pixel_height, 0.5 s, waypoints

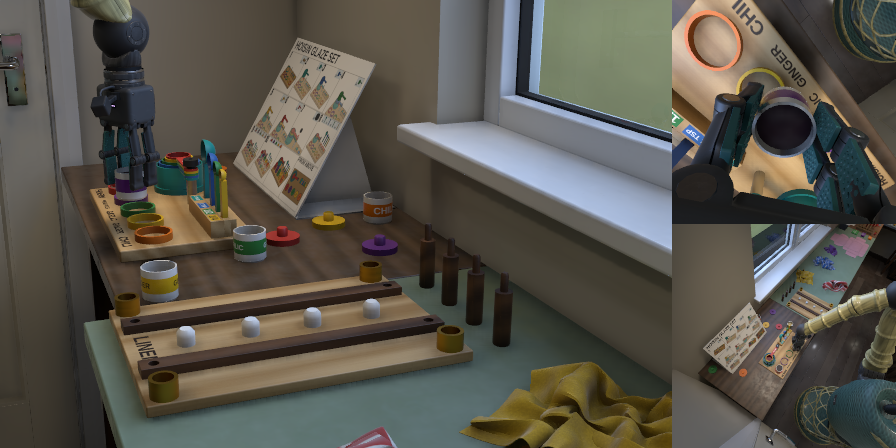R -338 393 1515, 0 100 -1, -80 0 60, 48. Base. Camera 497, 0 30 95, 100 0 0

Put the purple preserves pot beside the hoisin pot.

R127161100501556499492 B500500500
